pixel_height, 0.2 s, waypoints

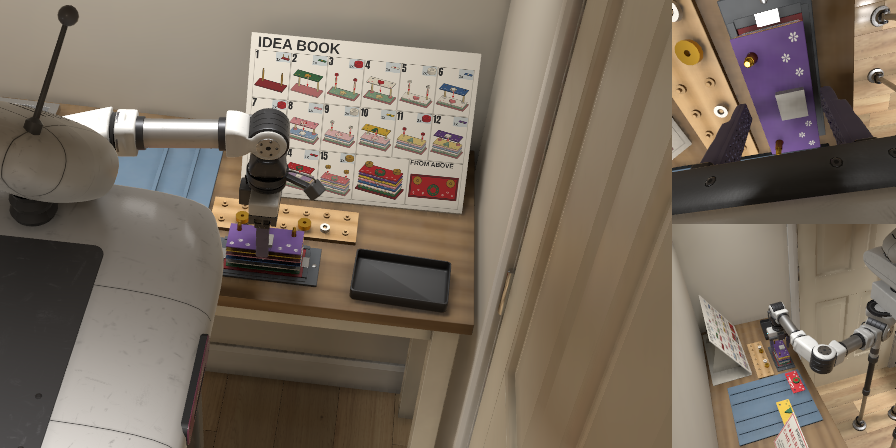R -25 1362 1386, 0 100 0, -8 0 -100, 70. Base. Camera 1434, 5 69 72, 100 -7 0

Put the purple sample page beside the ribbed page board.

R264235068500500500500 B500500500
